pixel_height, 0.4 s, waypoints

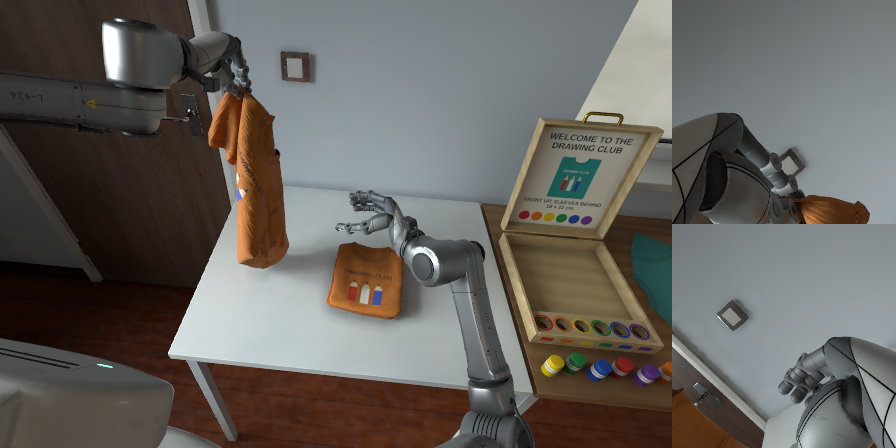R 49 543 600, -90 26 34, 35 0 94, 74, tips 11 6 134, 24 96 135, 6 96 135, -11 97 132. L -167 309 680, 18 86 47, -30 50 -81, 0, tips 17 -41 135, 25 -52 135, 9 -53 136, -11 -52 132. Base. Camera 863, 3 70 72, 100 -4 0

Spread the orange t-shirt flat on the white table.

R347210320500500500501t500500500i500501500m500500500r500500500 L240087553500500500501t505464484i495518491m497511494r500500500 B500500500
